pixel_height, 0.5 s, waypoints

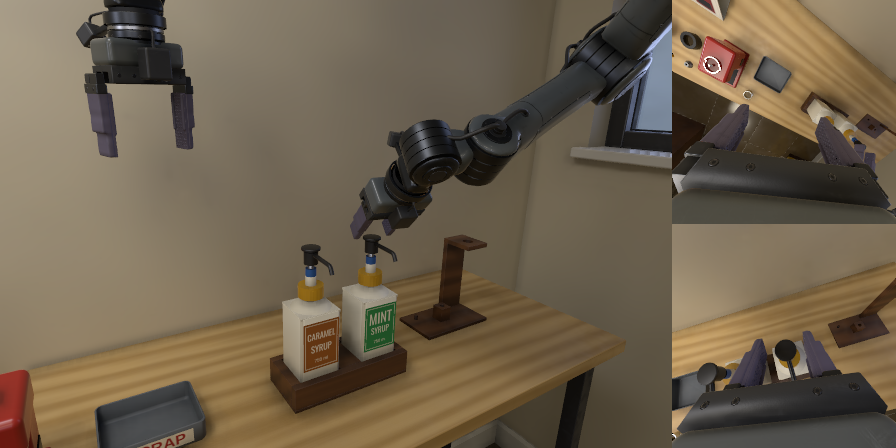R 68 207 717, -28 69 66, 92 0 39, 52. L -244 56 571, 0 100 3, 62 -2 78, 94. Base. Camera 485, 0 27 96, 100 -2 0

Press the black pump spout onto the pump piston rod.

R407201327500500500500 L148142429 B500500500
